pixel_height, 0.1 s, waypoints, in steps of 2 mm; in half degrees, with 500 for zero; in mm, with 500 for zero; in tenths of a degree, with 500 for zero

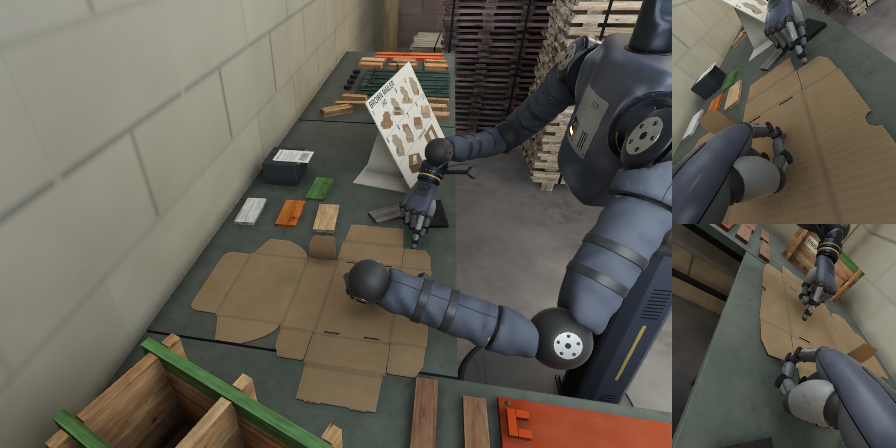R 190 705 940, -8 99 -12, -53 -14 -83, 0, tips 33 78 95, 28 105 123, 6 40 64, -10 38 59, -22 37 55. L 50 702 680, 0 100 7, 1 7 -100, 0, tips 32 -78 94, 28 -109 122, 5 -40 64, -10 -38 59, -22 -38 54. Base. Camera 1528, -2 58 82, 100 4 0

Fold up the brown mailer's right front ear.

R417234413492500505500t501500500i502508497m500500500r500500500l500500501 L370310408496500500500t500500500i499506502m500500500r500500500l500500500 B500500500
